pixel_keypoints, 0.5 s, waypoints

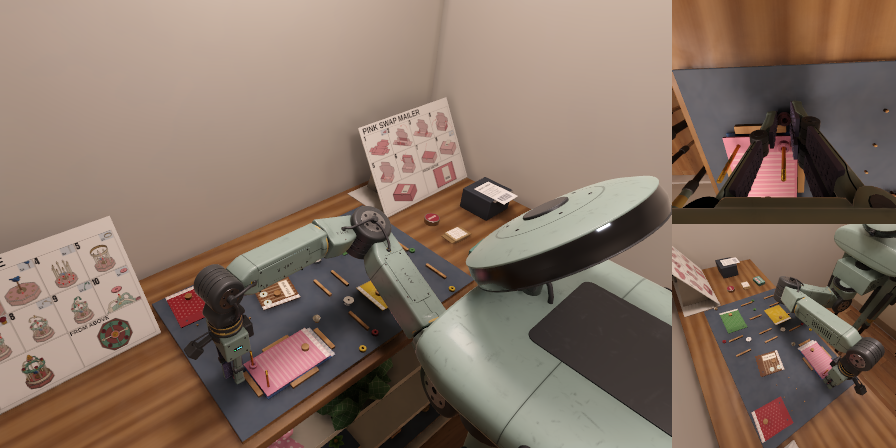R -212 314 962, -1 80 59, -60 -48 64, 15. Base. Camera 1685, 1 -80 -60

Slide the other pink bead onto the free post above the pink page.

R400632443410701448405685447 B500500500
